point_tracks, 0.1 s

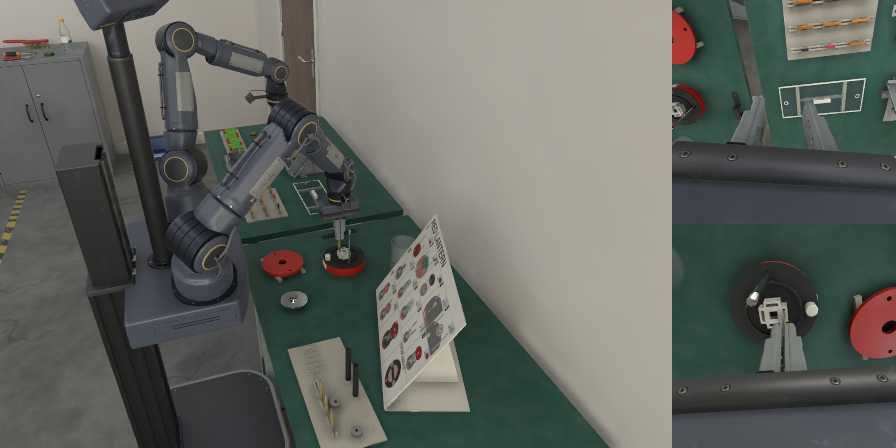R 10 33 1579, 1 85 53, -95 17 -26, 1. L -183 -282 1719, 1 85 53, -12 -53 84, 40. Base. Camera 983, -1 -85 -53
0: (338.1, 199.4, 1.515)
1: (341.8, 233.4, 1.581)
2: (335.1, 234.7, 1.576)
10: (276.8, 102.1, 1.655)
11: (279.3, 134.0, 1.744)
12: (279.8, 141.0, 1.693)
base: (0.000, 0.000, 0.000)

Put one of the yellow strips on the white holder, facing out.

0: (337.9, 200.6, 1.517)
1: (341.4, 234.6, 1.583)
2: (335.1, 235.7, 1.578)
10: (276.9, 102.1, 1.655)
11: (279.3, 134.0, 1.744)
12: (279.8, 141.1, 1.694)
